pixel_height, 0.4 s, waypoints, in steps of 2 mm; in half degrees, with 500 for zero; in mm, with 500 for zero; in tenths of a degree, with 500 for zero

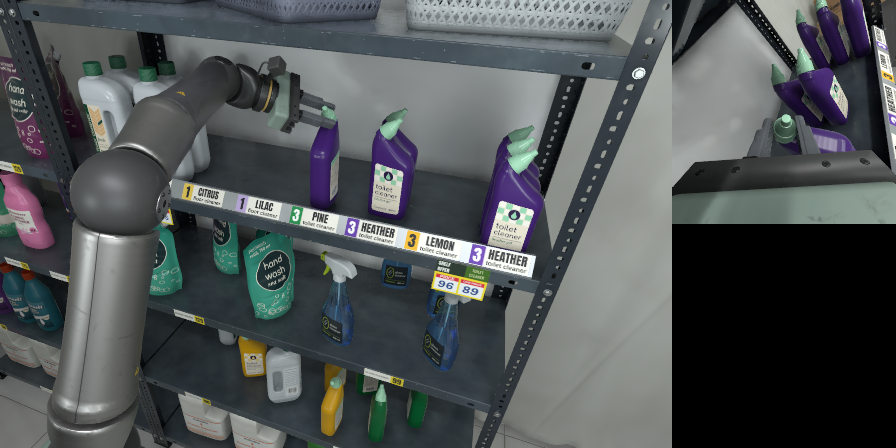R -7 272 828, 89 36 27, 3 55 -84, 29. Base. Camera 1240, 2 54 84, 100 -3 0

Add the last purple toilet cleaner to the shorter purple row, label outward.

R328112487499494500471 B500500500
